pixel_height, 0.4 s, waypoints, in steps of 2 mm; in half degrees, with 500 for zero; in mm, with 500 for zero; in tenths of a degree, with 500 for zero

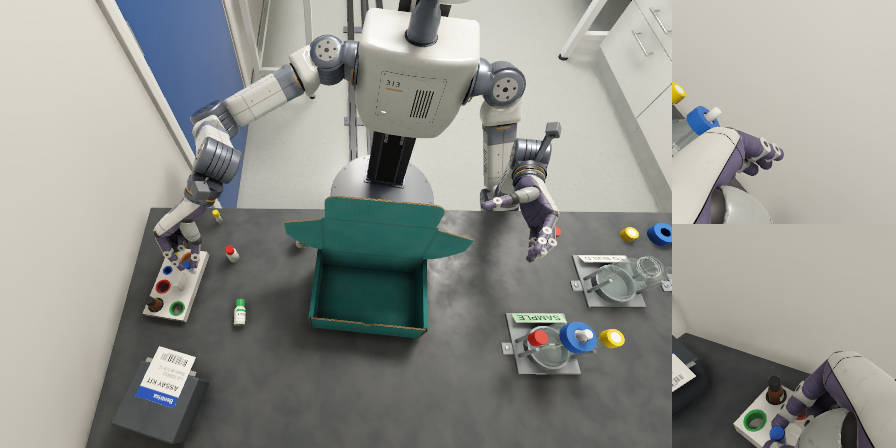R -294 706 277, 11 77 -63, -98 0 -17, 2, tips 15 33 124, 16 56 126, 7 44 68, -10 40 60, -21 40 54. L 333 603 312, -82 -8 -57, -58 7 81, 96, tips 15 12 123, 21 -106 124, 4 -106 125, -13 -107 122, -28 -104 102. Base. Camera 1638, 1 89 46, 100 -1 0

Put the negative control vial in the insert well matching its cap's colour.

R154255463500500500498t502513496i502488496m500500495r500501497l500502497 L511226517 B500500500
